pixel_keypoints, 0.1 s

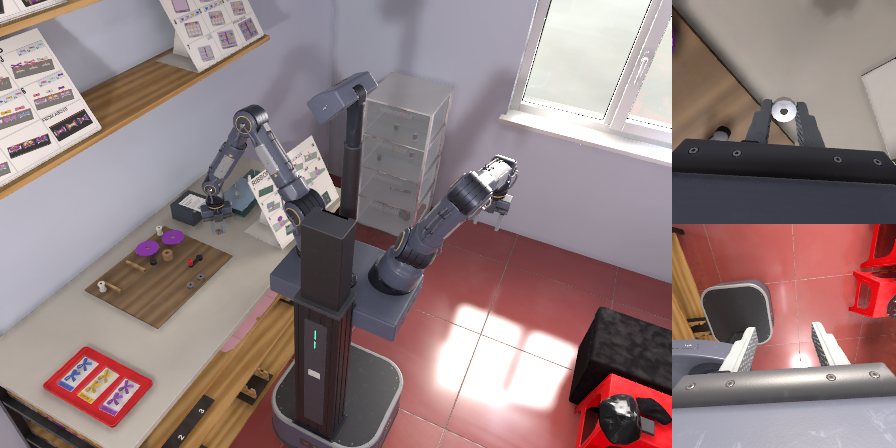R 506 -2 1807, -4 77 64, 89 32 -33, 62. L -456 25 2092, -5 77 64, 93 -20 30, 27. Base. Camera 1441, 4 -77 -64

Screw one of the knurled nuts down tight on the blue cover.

R657455500 L386460520393494518384497520 B500500500
